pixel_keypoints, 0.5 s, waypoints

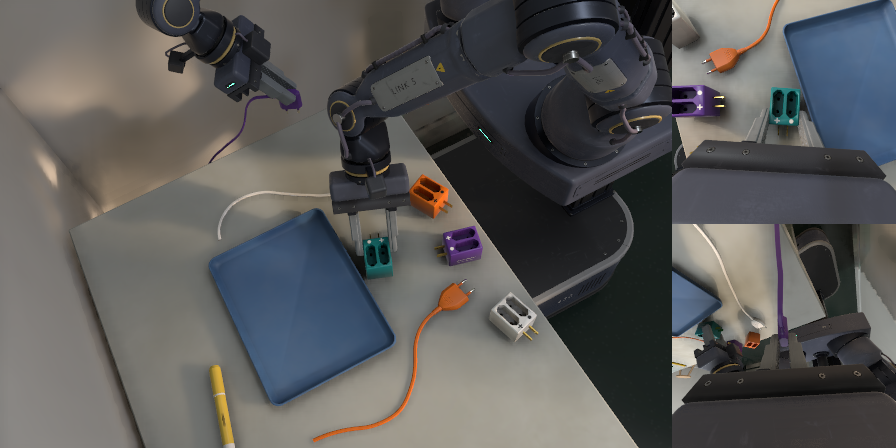R -76 -203 1040, 65 37 67, 2 -88 47, 12. L 60 30 1025, 13 85 52, -99 12 4, 39. Camera 955, -10 -47 -88

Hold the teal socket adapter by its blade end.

R391238500449309503450293497 L529384455518497459552495457
